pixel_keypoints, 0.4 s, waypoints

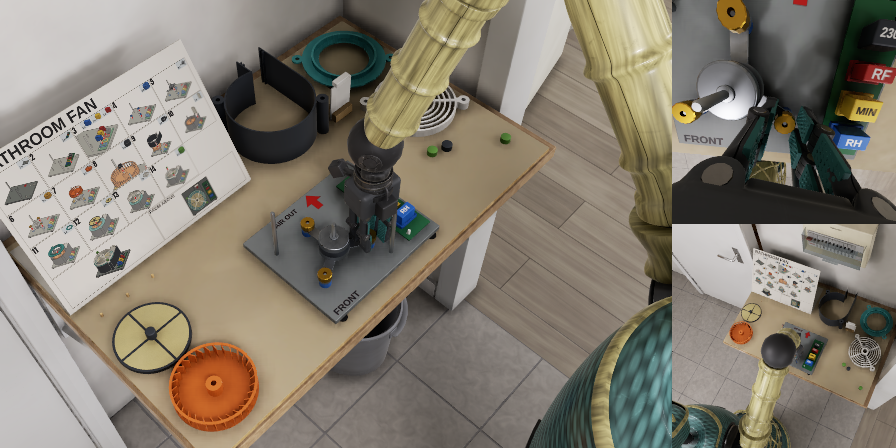R 59 14 1352, -1 59 80, 81 -47 36, 26. Base. Camera 2008, 0 -60 -80

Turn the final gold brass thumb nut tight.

R535447500532527496533495504
